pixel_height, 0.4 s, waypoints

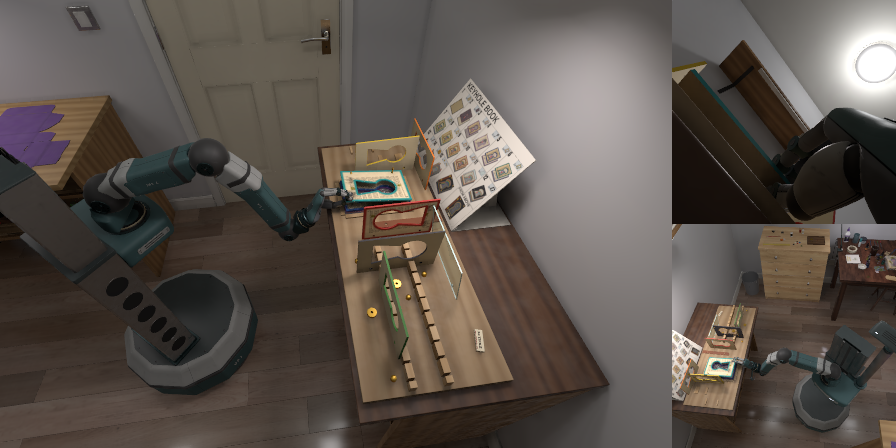R 27 736 706, 100 -8 -1, -7 -99 7, 0, tips 15 38 124, 24 53 125, 5 52 125. Base. Camera 811, -1 77 63, 100 2 0

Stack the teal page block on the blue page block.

R348197075500500500501t502515495i498492497m500492496 B500500500
